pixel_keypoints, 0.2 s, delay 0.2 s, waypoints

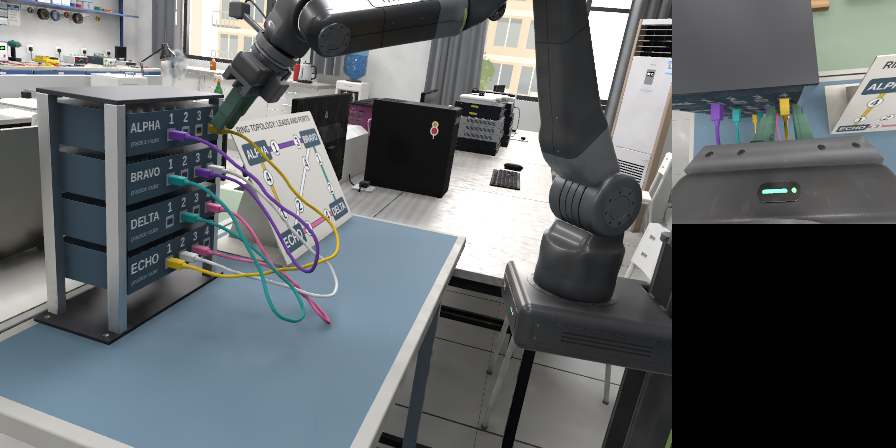R -177 -165 873, -62 66 42, 33 -26 91, 23. Camera 414, 11 -95 -29

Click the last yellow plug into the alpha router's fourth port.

R460220468400314447426310491
